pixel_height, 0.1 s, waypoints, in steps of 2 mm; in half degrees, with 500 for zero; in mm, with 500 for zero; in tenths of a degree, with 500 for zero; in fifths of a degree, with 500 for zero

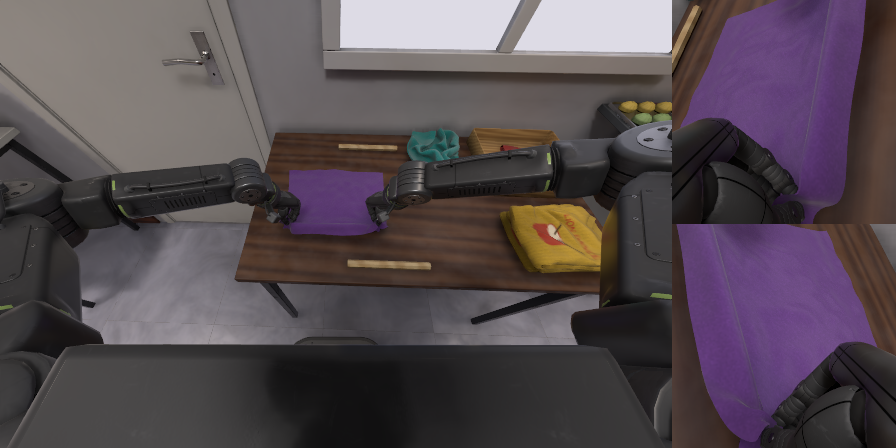R 115 526 336, 15 97 -19, -57 24 78, 0, tips 14 34 104, 14 46 106, 3 40 105, -11 38 102, -23 40 92. L -133 527 336, -17 97 -17, -68 -24 -69, 0, tips 13 -36 103, 17 -47 105, 3 -44 104, -11 -41 103, -23 -42 92. Base. Head 0 58. Camera 1338, 0 85 53, 100 0 0

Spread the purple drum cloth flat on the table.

R375226392510500508500t501517493i502484494m500497498r500500500l500501500 L289226391508501491501t501487494i500511496m501504498r500499500l500499500 B500501500 E500500
